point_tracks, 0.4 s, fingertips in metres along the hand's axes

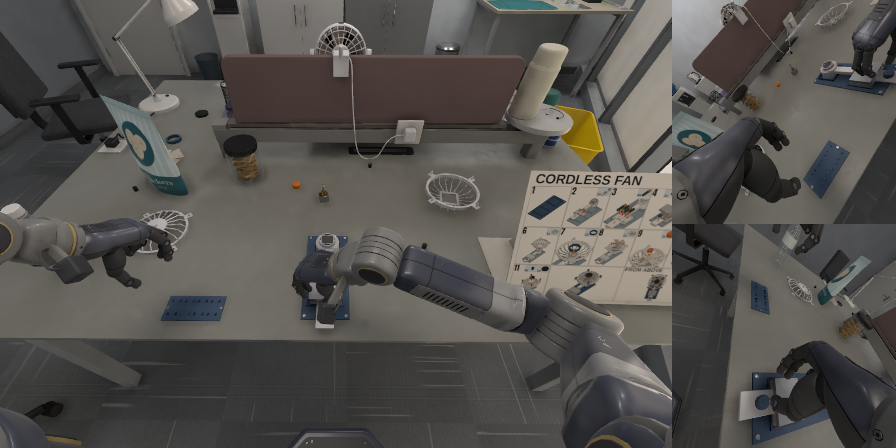R -43 151 612, 0 67 75, -86 -38 34, 31, tips 14 24 124, 24 70 125, 6 71 125, -10 40 66, -22 40 60. L -345 80 536, 0 67 75, -42 68 -61, 50, tips 15 -14 124, 23 -79 125, 6 -79 125, -10 -40 66, -21 -39 59. Base. Head 0 48. Camera 625, 0 -67 -74
0: (311.3, 262.5, 0.522)
1: (325.1, 300.3, 0.603)
2: (304.8, 288.9, 0.620)
3 thumb: (0.014, 0.024, 0.124)
4 index: (0.024, 0.070, 0.125)
5 middle: (0.006, 0.071, 0.125)
6 ring: (-0.010, 0.040, 0.066)
7 little: (-0.022, 0.040, 0.060)
10: (111.5, 223.3, 0.447)
11: (132.9, 281.6, 0.515)
12: (163.4, 252.5, 0.557)
13 thumb: (0.015, -0.014, 0.124)
14 index: (0.023, -0.079, 0.125)
15 middle: (0.006, -0.079, 0.125)
16 ring: (-0.010, -0.040, 0.066)
17 little: (-0.021, -0.039, 0.059)
base: (0.000, 0.000, 0.000)
head: (-0.001, 0.837)

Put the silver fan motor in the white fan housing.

0: (312.0, 256.8, 0.526)
1: (325.7, 295.7, 0.606)
2: (305.4, 283.6, 0.625)
3 thumb: (0.015, 0.022, 0.125)
4 index: (0.024, 0.071, 0.125)
5 middle: (0.006, 0.072, 0.126)
10: (111.6, 223.1, 0.447)
11: (133.0, 281.5, 0.515)
12: (163.5, 252.5, 0.557)
17 little: (-0.022, -0.039, 0.059)
head: (-0.003, 0.836)
